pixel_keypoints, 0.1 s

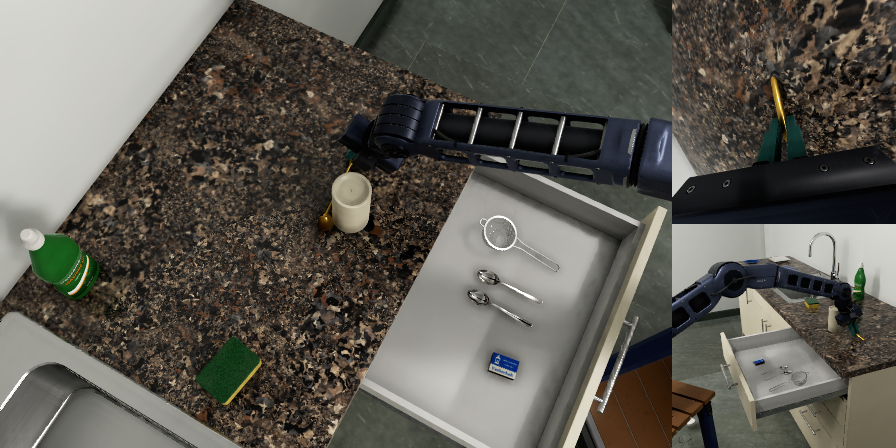R 37 -128 1207, -30 11 95, 83 52 20, 9. Camera 1234, 0 -38 -93

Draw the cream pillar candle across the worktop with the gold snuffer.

R539367503509393501519399500
